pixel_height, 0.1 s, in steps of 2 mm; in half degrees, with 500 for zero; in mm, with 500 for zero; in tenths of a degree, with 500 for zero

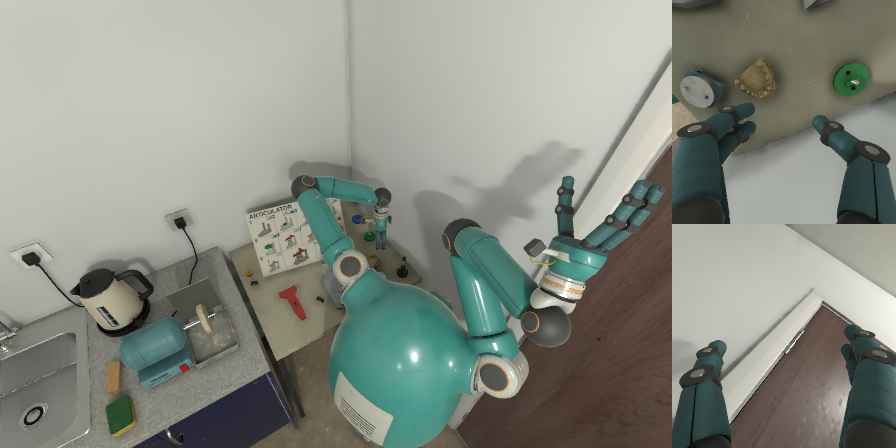R 393 363 408, 31 -77 56, 9 -57 -82, 126, tips 0 -75 146, 12 74 147, -12 74 147. L 127 1090 956, 0 100 -2, 2 2 100, 63, tips 0 41 145, 12 -40 147, -12 -40 147. Base. Camera 2045, -4 72 70, 100 5 0

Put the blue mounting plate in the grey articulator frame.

R601187841i500500500m500500500 L372231472501500500501t500500500i500500500m500500500 B500500500
